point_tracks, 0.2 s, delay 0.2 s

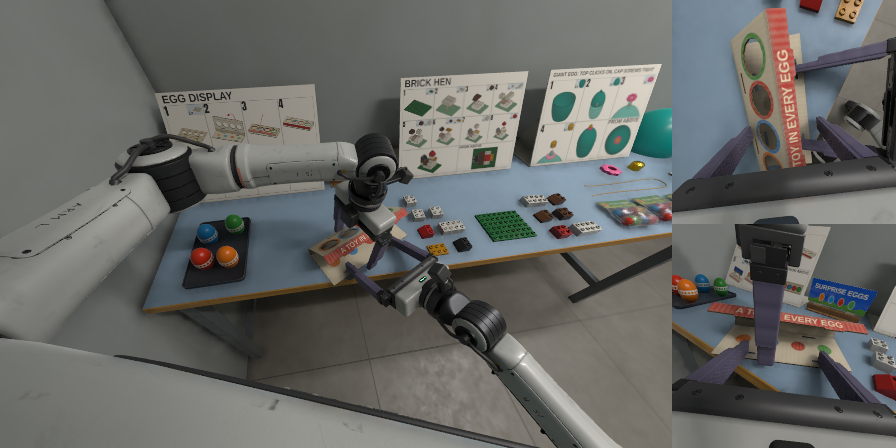R 91 74 563, -54 -35 76, 81 -45 37, 128. L 46 51 557, -5 59 81, 60 67 -45, 118. Base. Head 10 50. Camera 494, 0 -64 -76
0: (409.2, 278.4, 0.471)
1: (347.9, 268.0, 0.535)
2: (392.2, 238.7, 0.590)
10: (360.5, 213.8, 0.460)
11: (372.1, 264.5, 0.526)
12: (336.9, 225.0, 0.588)
base: (0.000, 0.000, 0.000)
head: (0.180, 0.875)

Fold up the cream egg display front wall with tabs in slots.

0: (406.1, 281.0, 0.484)
1: (347.3, 272.1, 0.552)
2: (390.7, 243.5, 0.606)
10: (355.3, 206.2, 0.467)
11: (371.6, 260.8, 0.520)
12: (334.9, 221.8, 0.597)
head: (0.180, 0.873)
